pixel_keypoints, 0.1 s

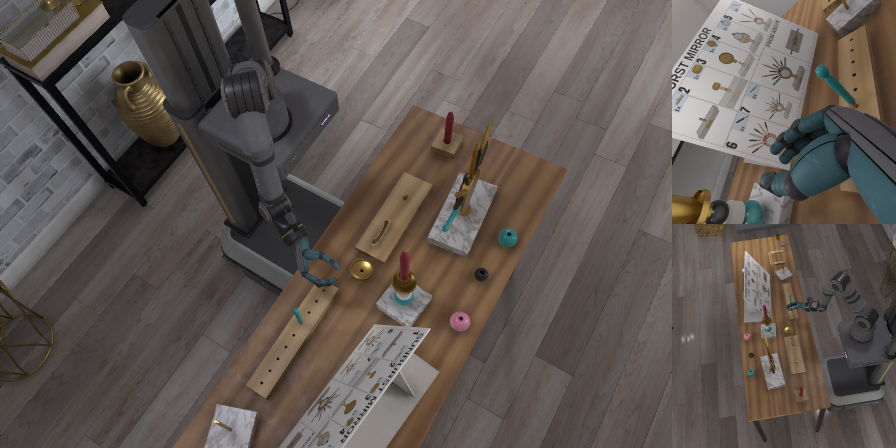R -6 116 1326, 94 30 -16, -30 95 5, 19, tips 13 23 105, 20 55 105, 5 55 105. Base. Camera 2103, -10 -46 -88

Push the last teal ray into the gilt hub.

R426563503475574504468601498t500500500m500500501 B500500500
